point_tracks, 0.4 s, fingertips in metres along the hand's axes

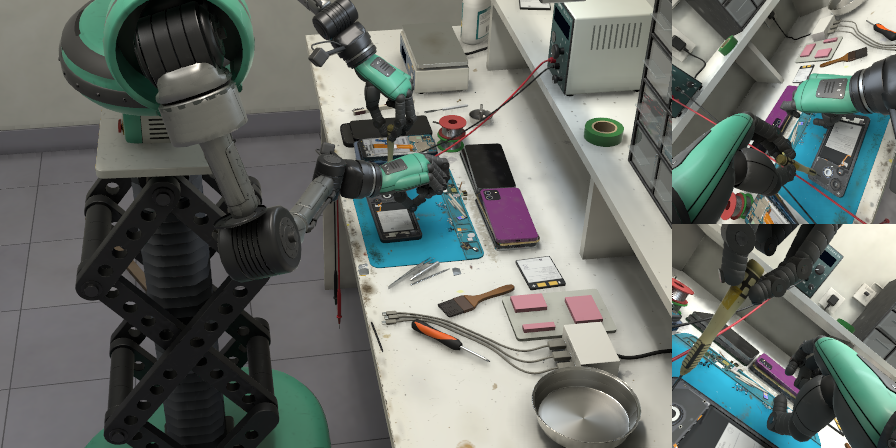R 175 -51 1917, 60 52 61, 74 -66 -16, 16, tips 17 25 106, 17 68 107, 6 44 74, -10 41 66, -21 39 60. L 95 -165 1939, 5 83 56, -89 -22 41, 5, tips 15 -38 124, 24 -57 125, 6 -58 125, -10 -43 56, -22 -42 51. Base. Camera 1888, -1 -81 -58
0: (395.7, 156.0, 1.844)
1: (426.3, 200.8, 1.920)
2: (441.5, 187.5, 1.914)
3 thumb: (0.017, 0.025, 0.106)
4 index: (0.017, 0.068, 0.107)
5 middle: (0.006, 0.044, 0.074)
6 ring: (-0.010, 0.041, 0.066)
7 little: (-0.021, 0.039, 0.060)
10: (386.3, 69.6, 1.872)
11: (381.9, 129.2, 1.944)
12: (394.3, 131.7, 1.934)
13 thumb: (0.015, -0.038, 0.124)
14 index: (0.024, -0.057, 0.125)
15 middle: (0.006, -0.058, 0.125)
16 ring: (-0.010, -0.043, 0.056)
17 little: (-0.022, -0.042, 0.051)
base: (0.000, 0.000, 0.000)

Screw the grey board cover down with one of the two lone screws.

0: (395.6, 156.0, 1.844)
1: (426.2, 200.8, 1.920)
2: (441.4, 187.5, 1.914)
3 thumb: (0.017, 0.025, 0.107)
4 index: (0.017, 0.068, 0.108)
10: (386.1, 70.4, 1.873)
11: (382.9, 130.2, 1.944)
12: (393.0, 132.3, 1.936)
13 thumb: (0.016, -0.048, 0.121)
14 index: (0.023, -0.052, 0.123)
15 middle: (0.006, -0.052, 0.122)
16 ring: (-0.011, -0.042, 0.057)
17 little: (-0.021, -0.041, 0.051)
